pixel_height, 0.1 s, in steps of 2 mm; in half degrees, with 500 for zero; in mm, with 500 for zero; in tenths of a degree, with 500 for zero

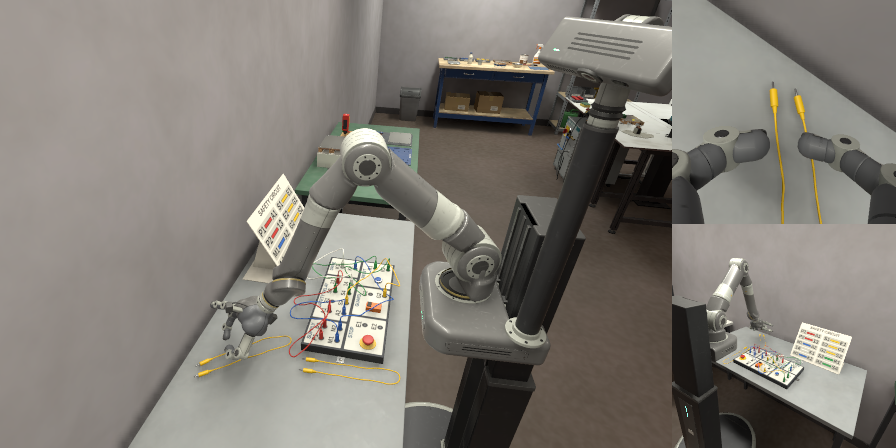R -288 883 803, -66 75 -10, -34 -17 93, 22, tips 0 -24 158, 30 125 157, 0 22 160, -30 122 159. Base. Camera 1844, 1 51 86, 100 -2 0

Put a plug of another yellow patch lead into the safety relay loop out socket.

R217352466495502514500t500500500i500500500m500500500r500504497
